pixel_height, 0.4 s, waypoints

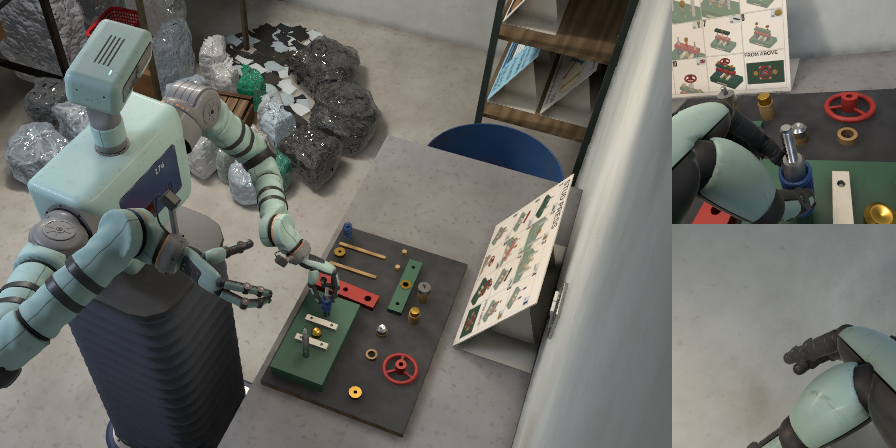R -112 946 737, 90 28 34, 33 9 -94, 81, tips 13 -10 103, 18 89 104, 3 90 105. L -5 1494 1079, 10 82 -56, -99 3 -14, 9, tips 13 -24 104, 13 -54 105, 6 -38 53. Base. Camera 1608, 1 75 66, 100 -1 0

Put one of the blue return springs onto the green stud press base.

R255269662 L325303093500500500491t502482493i503519493m500500500
